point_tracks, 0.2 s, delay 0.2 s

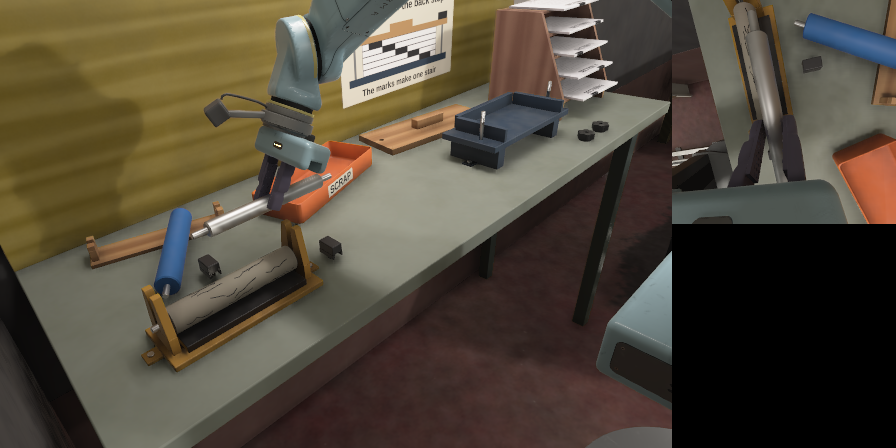R -95 -39 638, -31 93 18, -66 -35 67, 20. Camera 410, -7 -85 -52
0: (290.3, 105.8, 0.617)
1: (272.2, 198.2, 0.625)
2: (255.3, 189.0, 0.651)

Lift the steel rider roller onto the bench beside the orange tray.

0: (330.0, 107.8, 0.704)
1: (309.6, 187.0, 0.718)
2: (301.0, 182.9, 0.732)
